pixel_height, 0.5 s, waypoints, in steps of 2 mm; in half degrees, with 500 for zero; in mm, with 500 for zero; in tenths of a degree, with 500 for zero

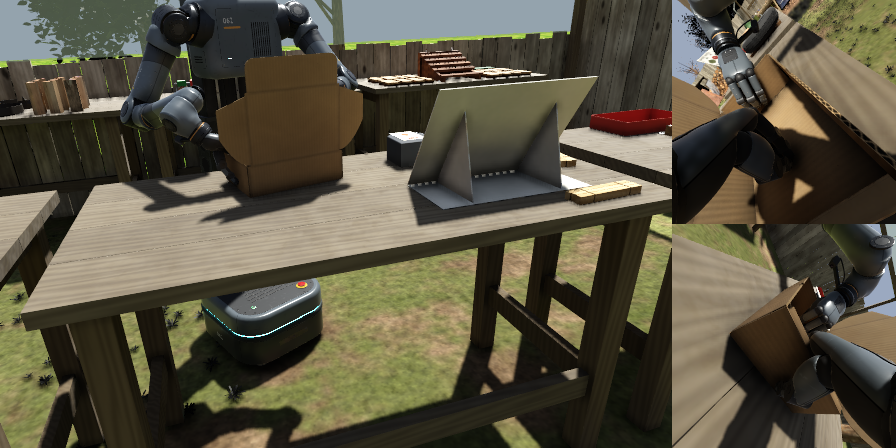R -281 370 1201, 27 90 -34, 86 -6 51, 8, tips 16 41 122, 25 65 124, 6 65 124, -14 65 120. L -122 380 1301, 6 99 -13, 87 1 50, 0, tips 15 -40 122, 24 -49 123, 6 -50 124, -13 -51 120. Base. Camera 1249, -2 39 92, 100 4 0

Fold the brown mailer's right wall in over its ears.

R239185430490501495492t502506498i500500500m500498500r500498500 L300172429501500499500t503488497i500502500m500503499r500500500 B500500500
